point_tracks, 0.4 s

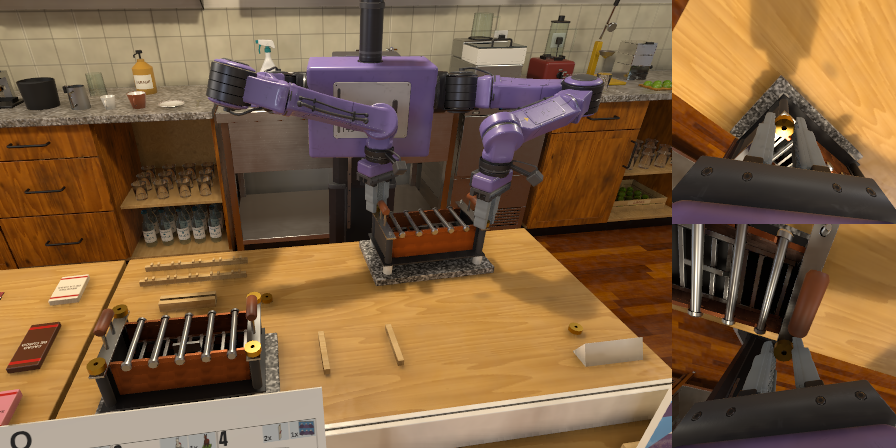R 102 -48 1092, 0 87 49, -79 30 -54, 24. L 350 -9 1022, 0 87 50, -73 34 -60, 25. Base. Camera 636, 0 -87 -49
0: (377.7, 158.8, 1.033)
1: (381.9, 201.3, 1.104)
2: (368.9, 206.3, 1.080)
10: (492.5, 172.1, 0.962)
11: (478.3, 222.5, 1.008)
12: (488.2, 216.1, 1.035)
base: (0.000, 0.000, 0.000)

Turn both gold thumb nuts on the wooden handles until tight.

0: (377.4, 158.4, 1.033)
1: (382.2, 204.6, 1.086)
2: (368.1, 202.2, 1.098)
10: (492.6, 171.7, 0.962)
11: (475.4, 217.9, 1.026)
12: (491.7, 220.0, 1.017)
